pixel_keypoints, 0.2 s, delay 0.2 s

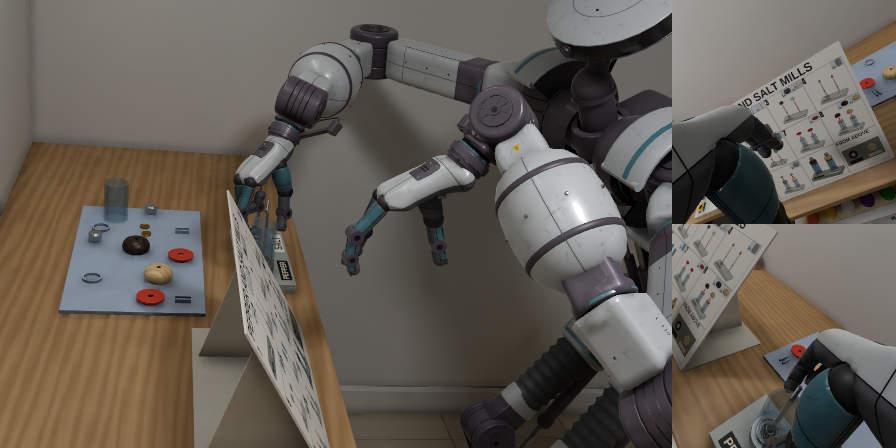R -138 4 1617, 0 96 28, -75 19 -64, 40, tips 22 17 153, 22 99 154, 9 55 89. L 89 49 1262, -13 90 42, 94 -2 33, 119, tips 22 14 152, 30 -130 154, 6 -130 154. Base. Camera 809, 13 -90 -42

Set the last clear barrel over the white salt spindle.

R422375493437464494410473492t499500500i500500500m500500504 L572436500 B500500500
